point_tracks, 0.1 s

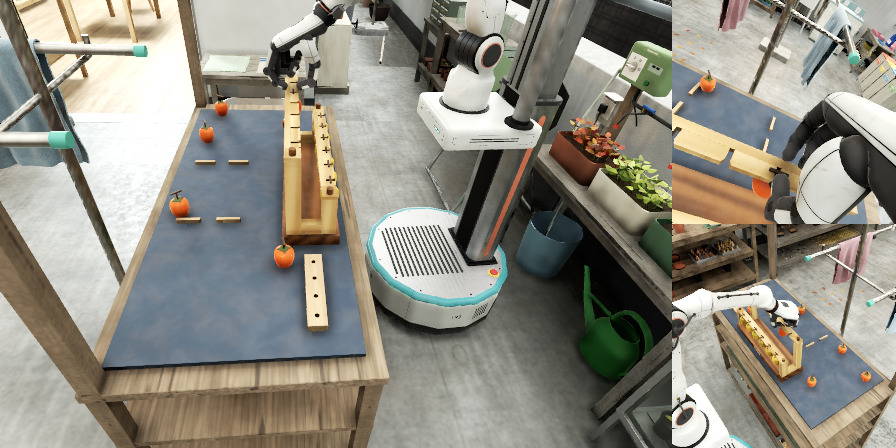R -119 -366 1083, -5 83 55, -100 -6 0, 9, tips 24 45 155, 25 89 157, 9 62 104, -14 57 93, -30 55 84. Base. Camera 1484, 6 -76 -64
0: (290.8, 41.3, 1.017)
1: (296.8, 89.3, 1.083)
2: (286.1, 88.7, 1.083)
3: (0.024, 0.045, 0.155)
4: (0.025, 0.089, 0.157)
5: (0.009, 0.062, 0.104)
6: (-0.014, 0.057, 0.093)
7: (-0.030, 0.055, 0.084)
base: (0.000, 0.000, 0.000)

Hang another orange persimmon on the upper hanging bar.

0: (285.5, 36.1, 0.999)
1: (291.9, 85.2, 1.065)
2: (281.1, 84.5, 1.066)
3: (0.025, 0.045, 0.155)
4: (0.025, 0.088, 0.157)
5: (0.009, 0.062, 0.105)
7: (-0.030, 0.056, 0.085)
